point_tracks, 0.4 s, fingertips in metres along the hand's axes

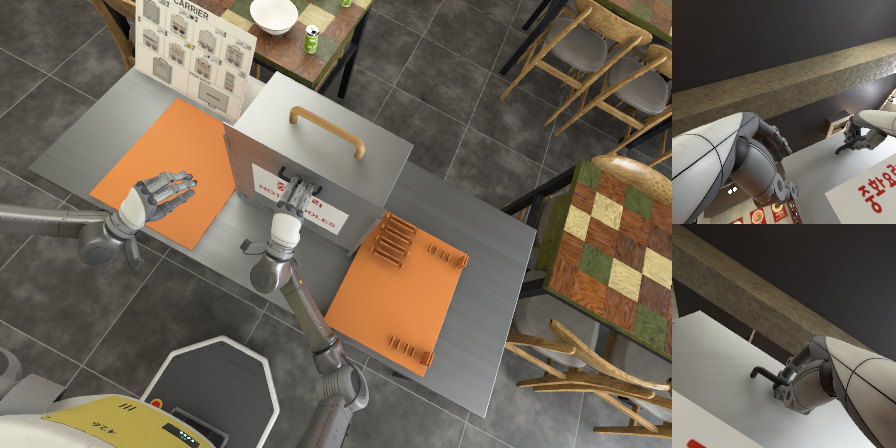R -85 -96 800, 35 -85 40, 16 -37 -92, 0, tips 19 50 132, 24 57 135, 5 48 133, -12 52 132. L -335 -81 770, 72 -46 52, -33 44 84, 39, tips 14 -23 134, 25 -78 136, 7 -79 136, -11 -43 72. Base. Camera 1077, 17 -33 -93
0: (277.7, 225.4, 0.752)
1: (298.6, 184.0, 0.809)
2: (299.1, 180.0, 0.791)
3 thumb: (0.019, 0.050, 0.132)
4 index: (0.024, 0.057, 0.135)
5 middle: (0.005, 0.048, 0.133)
6 ring: (-0.012, 0.052, 0.132)
10: (132.8, 210.4, 0.708)
11: (187.9, 193.8, 0.795)
12: (186.9, 180.2, 0.746)
13 thumb: (0.014, -0.023, 0.134)
14 index: (0.025, -0.078, 0.136)
15 middle: (0.007, -0.079, 0.136)
16 ring: (-0.011, -0.043, 0.072)
base: (0.000, 0.000, 0.000)

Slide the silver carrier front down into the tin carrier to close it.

0: (278.0, 229.5, 0.782)
1: (297.8, 189.4, 0.840)
2: (298.3, 185.5, 0.821)
3 thumb: (0.027, 0.086, 0.108)
4 index: (0.020, 0.033, 0.122)
5 middle: (0.006, 0.040, 0.128)
6 ring: (-0.012, 0.055, 0.133)
10: (132.9, 210.4, 0.709)
11: (187.9, 193.8, 0.796)
12: (187.0, 180.1, 0.746)
13 thumb: (0.014, -0.023, 0.135)
16 ring: (-0.011, -0.043, 0.071)
